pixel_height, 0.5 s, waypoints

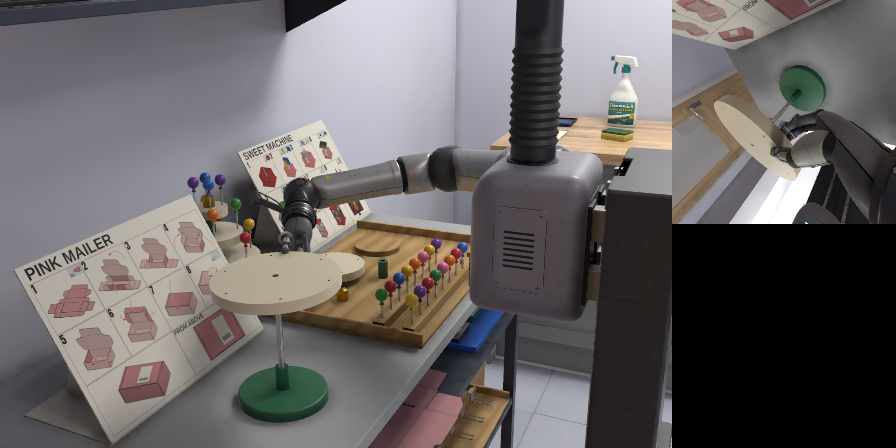R -102 456 1200, -4 -30 -95, -1 96 -30, 14, tips 13 37 104, 20 64 105, 5 64 104, -9 36 47. Base. Camera 676, -1 32 95, 100 3 0

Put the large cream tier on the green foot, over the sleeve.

R285264197500500500487t500503499i500499500m500498499r500500500
